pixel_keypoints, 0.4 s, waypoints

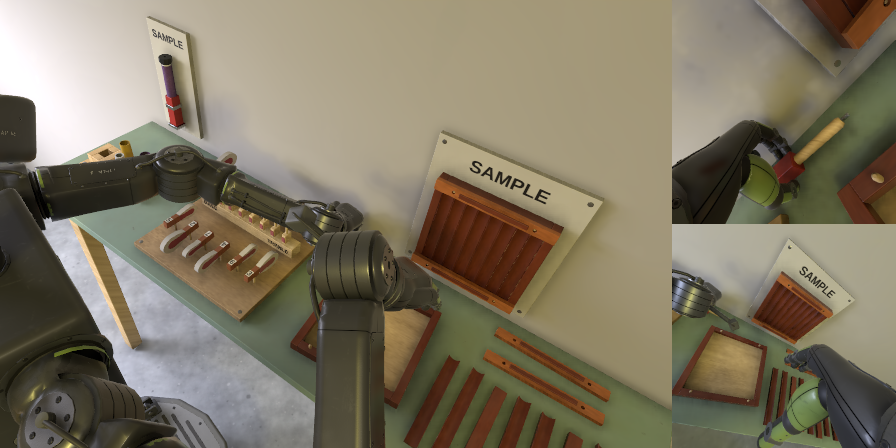R 66 125 617, -9 71 70, 74 -42 52, 96, tips 15 -12 123, 21 106 124, 4 106 125, -13 107 122, -28 104 102. L 15 33 1039, -18 45 88, -60 66 -46, 36, tips 15 -21 124, 24 -72 126, 6 -72 125, -10 -40 66, -21 -39 59. Base. Camera 772, 9 -71 -70

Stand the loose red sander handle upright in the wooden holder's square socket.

R562548500516667500573601500 L516485501499531503511510500t500497500i500504500m500504500r500500500l500500501 B500501500
